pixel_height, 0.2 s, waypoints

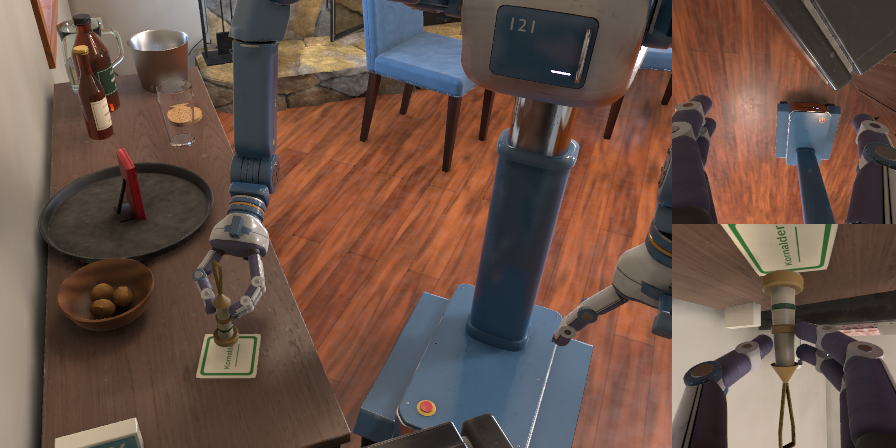R -168 680 703, -15 50 -85, 99 4 -15, 21, tips 0 -19 145, 12 18 146, -12 19 146. L 326 526 467, 0 100 0, -90 0 44, 126, tips 0 75 145, 12 -74 147, -12 -74 147. Camera 781, 0 60 80, 100 0 0

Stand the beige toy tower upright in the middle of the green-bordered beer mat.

R226315084494500498486t500514495i500491497m500490497 L632355256500500500500
